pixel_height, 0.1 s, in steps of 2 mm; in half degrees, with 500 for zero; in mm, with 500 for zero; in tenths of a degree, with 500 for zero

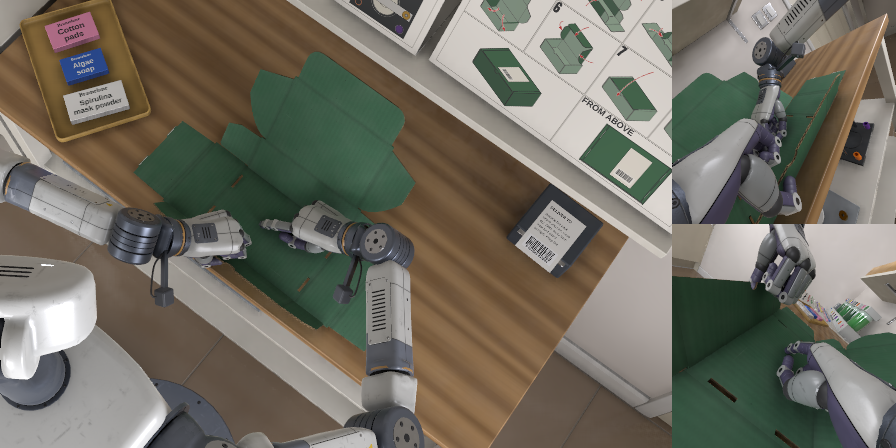R 44 1538 520, -24 96 14, -83 -28 48, 0, tips 32 79 94, 29 117 118, 5 41 64, -10 37 59, -22 38 54. L -70 1481 469, 23 97 6, -94 24 -24, 7, tips 18 -21 108, 21 -42 63, 6 -44 74, -10 -40 66, -21 -39 59. Base. Camera 2385, 7 94 34, 100 -7 0

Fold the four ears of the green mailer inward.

R299242418498500496500t500500500i499483506m500499501r500500501l501500500 L244243456499500502497t499497499i500500500m500500500r500500500l500500501 B500500500
